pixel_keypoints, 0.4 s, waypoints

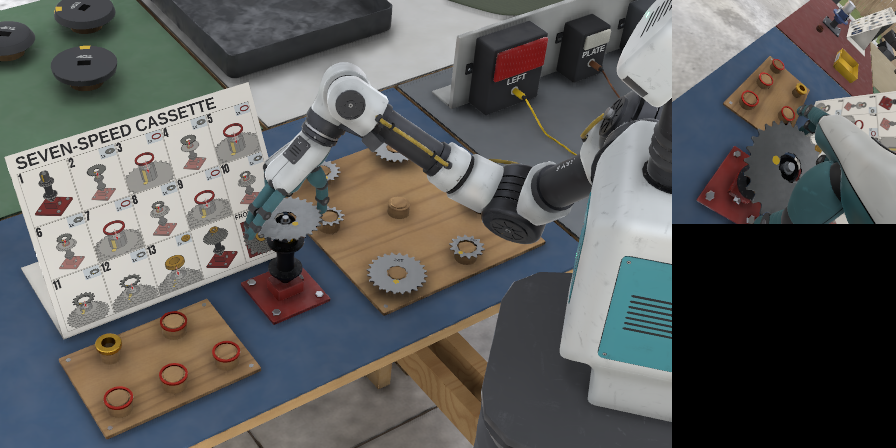R -63 -10 1768, 0 75 66, -82 38 -43, 96, tips 16 -1 124, 26 138 103, 4 126 121, -10 41 66, -21 39 60. Base. Camera 1296, 3 -76 -65

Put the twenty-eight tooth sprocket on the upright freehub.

R458402501490470501429511501t499503501i500500500m500493503r500500500l500500500 B500500500
